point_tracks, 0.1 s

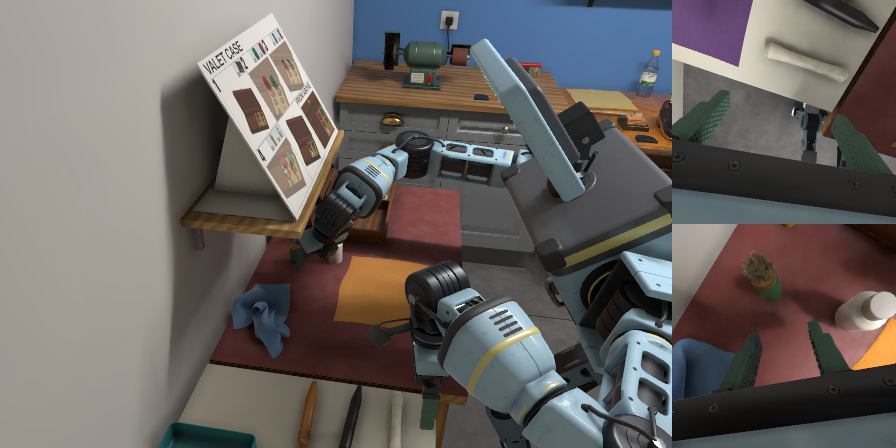R -61 82 1341, -29 52 80, 82 -30 49, 50. L 143 272 880, -1 86 51, 6 -51 86, 110. Base. Camera 818, 2 -85 -52
0: (323.8, 231.5, 1.245)
1: (298.4, 261.0, 1.324)
2: (322.3, 251.6, 1.359)
10: (430.1, 334.9, 0.818)
11: (419.7, 361.3, 0.936)
12: (426.4, 423.7, 0.824)
base: (0.000, 0.000, 0.000)

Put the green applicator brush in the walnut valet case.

0: (322.2, 230.5, 1.248)
1: (296.6, 259.9, 1.327)
2: (320.4, 250.6, 1.362)
10: (430.2, 334.9, 0.818)
11: (419.8, 361.2, 0.936)
12: (426.5, 423.7, 0.824)
